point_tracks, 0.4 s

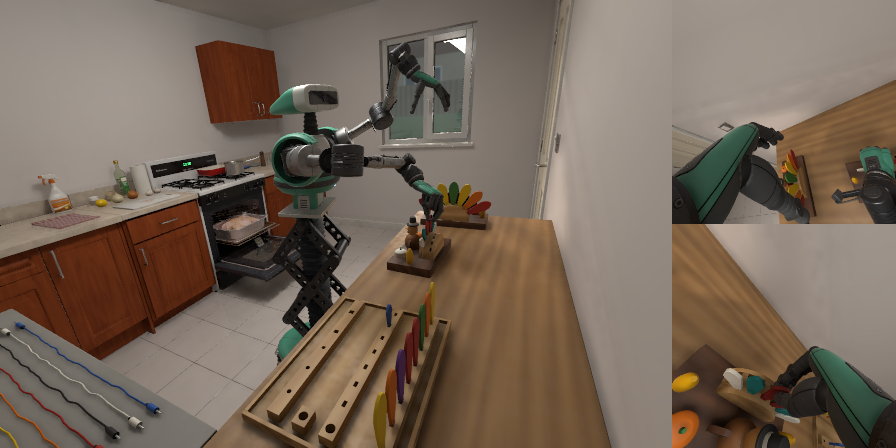R 338 -21 1111, -5 100 5, 81 7 -59, 0, tips 14 39 125, 22 53 126, 6 55 125, -10 43 56, -22 42 51. L 340 -418 1139, 8 94 33, -97 -1 25, 96, tips 15 12 123, 21 -106 124, 4 -106 125, -13 -107 122, -28 -104 102. Base. Camera 1402, -8 -94 -33
0: (432.0, 183.2, 1.106)
1: (427.2, 216.9, 1.117)
2: (432.8, 217.2, 1.105)
3: (0.014, 0.039, 0.125)
4: (0.022, 0.053, 0.126)
5: (0.006, 0.055, 0.125)
6: (-0.010, 0.043, 0.056)
7: (-0.022, 0.042, 0.051)
10: (428.8, 72.1, 1.100)
11: (411.7, 109.6, 1.153)
12: (444.9, 106.9, 1.124)
13: (0.015, 0.012, 0.123)
14: (0.021, -0.106, 0.124)
15: (0.004, -0.106, 0.125)
16: (-0.013, -0.107, 0.122)
17: (-0.028, -0.104, 0.102)
base: (0.000, 0.000, 0.000)

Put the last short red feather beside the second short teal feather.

0: (431.8, 185.9, 1.107)
1: (427.0, 219.5, 1.119)
2: (432.5, 219.8, 1.107)
3: (0.020, 0.066, 0.113)
4: (0.020, 0.036, 0.119)
5: (0.005, 0.044, 0.120)
7: (-0.021, 0.041, 0.051)
10: (428.8, 72.1, 1.099)
11: (411.7, 109.6, 1.153)
12: (444.9, 106.9, 1.124)
